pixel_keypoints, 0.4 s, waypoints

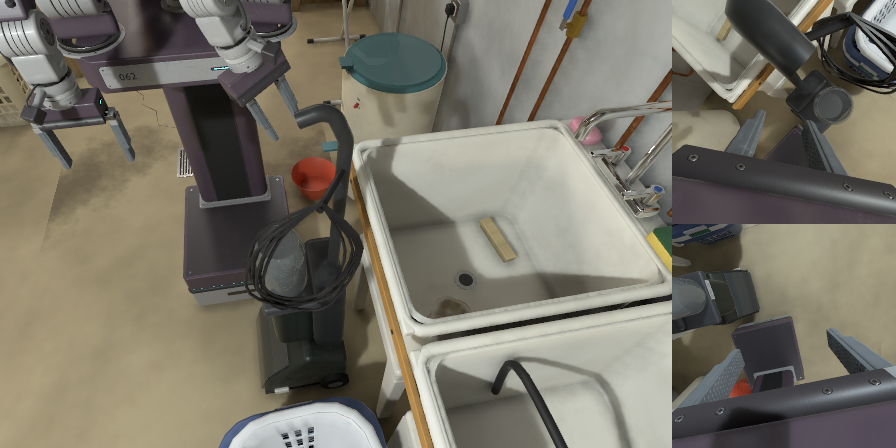R -475 -133 869, -1 59 81, -98 14 -12, 110. L -100 -193 836, 33 55 77, -73 66 -16, 50. Camera 1567, 2 -59 -81

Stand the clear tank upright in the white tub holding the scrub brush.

R233327502294393502226405502 L393327510418415501441375505
